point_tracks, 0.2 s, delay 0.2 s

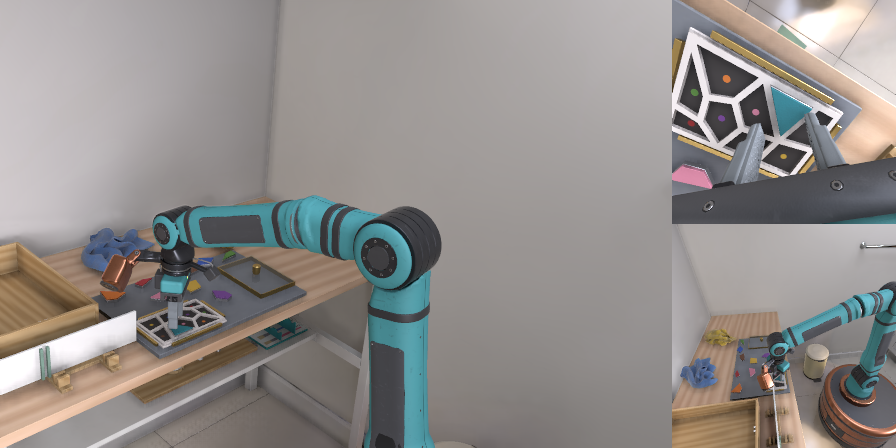R -365 211 1571, -11 91 40, 0 41 -91, 43. Base. Camera 916, 11 -91 -40
0: (175.6, 269.4, 1.522)
1: (177.4, 308.8, 1.600)
2: (171.6, 323.5, 1.542)
base: (0.000, 0.000, 0.000)

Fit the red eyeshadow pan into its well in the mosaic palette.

0: (157.6, 245.0, 1.600)
1: (153.9, 285.2, 1.667)
2: (160.4, 295.2, 1.628)
